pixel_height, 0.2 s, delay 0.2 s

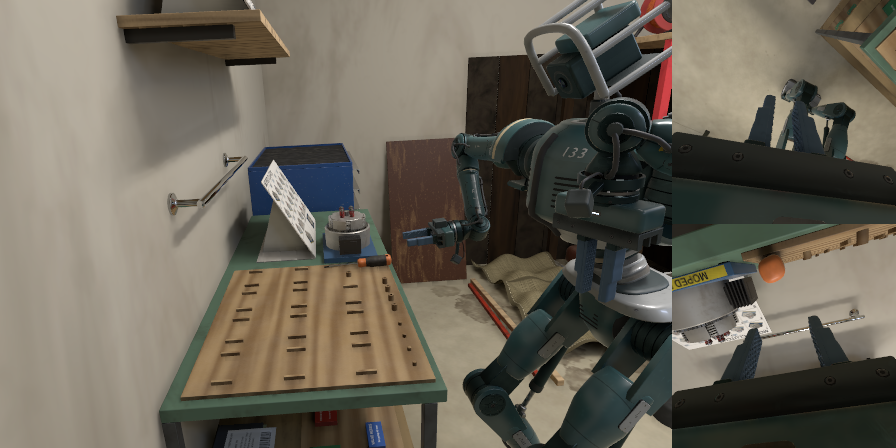R 196 446 1218, -99 10 -5, 5 -1 -100, 55. L 329 269 519, 1 100 0, -45 1 90, 21. Base. Camera 536, -1 30 95, 100 5 0

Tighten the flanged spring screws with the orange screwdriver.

done
